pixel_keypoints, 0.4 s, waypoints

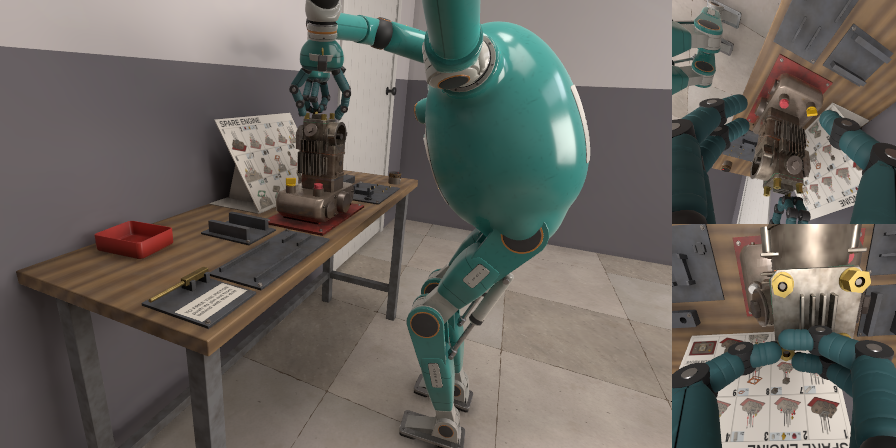R -53 -321 1171, -4 94 34, -43 29 -86, 2, tips 0 -11 129, 12 4 128, -12 13 131. L -34 -253 897, -4 82 57, -100 -4 -2, 63, tips 0 41 145, 12 -39 147, -12 -39 147. Base. Camera 1063, 4 -94 -33

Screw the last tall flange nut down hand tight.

R480268497481333489477334504t500505497i500500500m500492497 L485244500464328500504330500t500500500i500499500m500500500 B500500500
